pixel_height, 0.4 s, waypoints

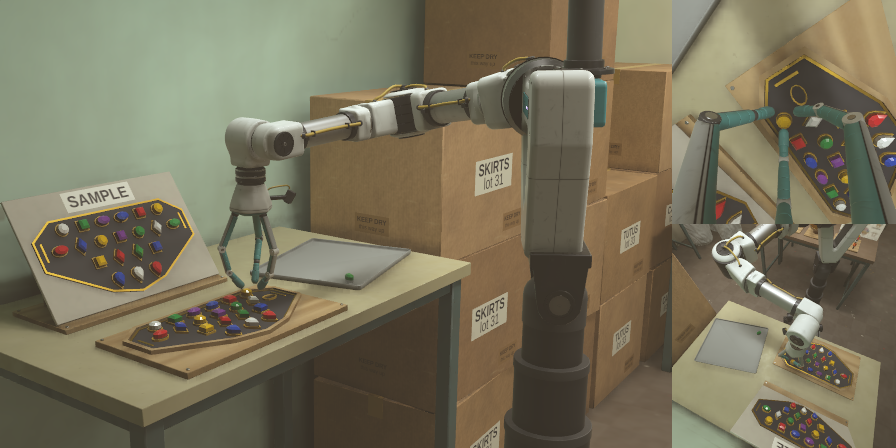R -168 523 1690, -1 100 0, -15 0 -99, 31, tips 0 -22 199, 19 11 199, -19 11 199. Base. Camera 569, 0 23 97, 100 0 0

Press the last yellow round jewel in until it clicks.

R257287031500500499502t500499500i500500500m500500500 B500500500
